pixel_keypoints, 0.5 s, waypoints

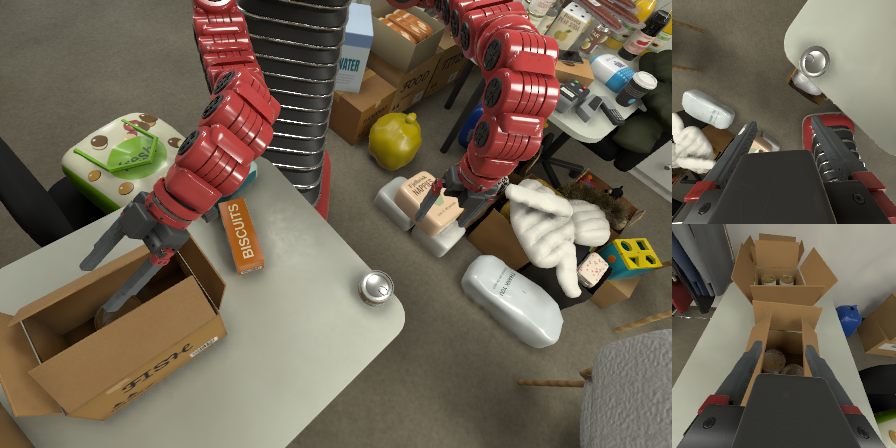R -324 81 506, -71 70 13, -64 -71 30, 63. L 213 -11 735, -16 50 85, -99 -12 -12, 80. Camera 1531, 16 -51 -85

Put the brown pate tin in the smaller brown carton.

R416472554396604550344544530 L632438500580486500627495500
